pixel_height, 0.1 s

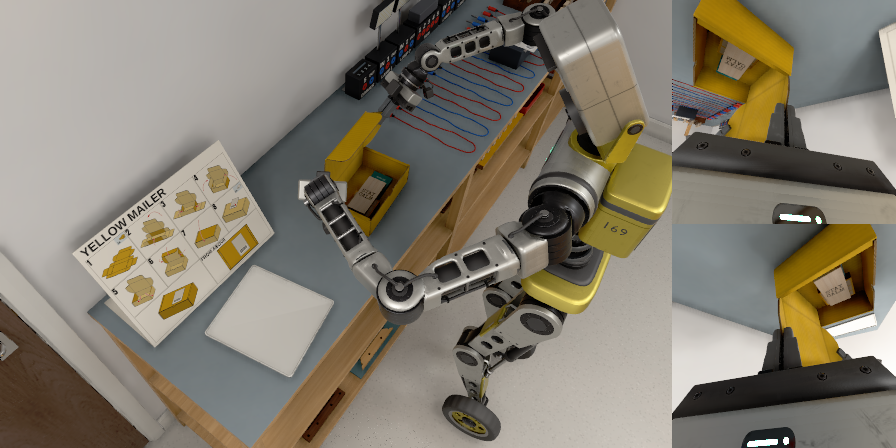R 118 1020 1124, -59 74 -32, 52 4 -86, 2. L -33 1021 867, -1 74 67, -100 -4 4, 2. Base. Camera 1184, 0 80 60, 100 0 0

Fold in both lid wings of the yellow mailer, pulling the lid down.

R380120163500518501498 L326189160501482501498 B500500500
